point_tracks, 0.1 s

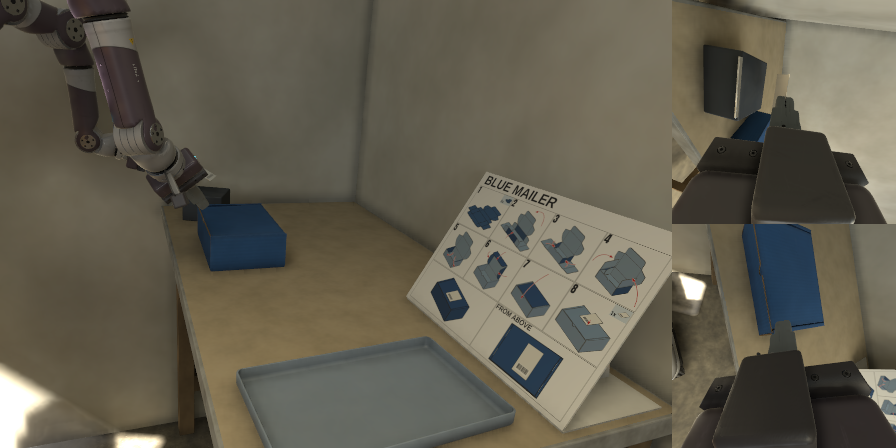R -277 -48 1039, 23 45 86, 79 -61 11, 0. L -452 -179 1426, 89 21 42, 33 -91 -26, 0. Base. Camera 1235, 8 -95 -29
0: (169.7, 167.9, 0.935)
1: (195.7, 202.6, 1.037)
2: (203.6, 196.8, 1.040)
10: (129.6, 148.2, 1.377)
11: (175.5, 156.2, 1.424)
12: (173.7, 162.9, 1.429)
base: (0.000, 0.000, 0.000)

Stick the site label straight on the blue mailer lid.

0: (169.7, 167.9, 0.935)
1: (195.7, 202.6, 1.038)
2: (203.6, 196.7, 1.040)
10: (129.7, 148.4, 1.377)
11: (175.5, 156.3, 1.424)
12: (173.8, 162.9, 1.430)
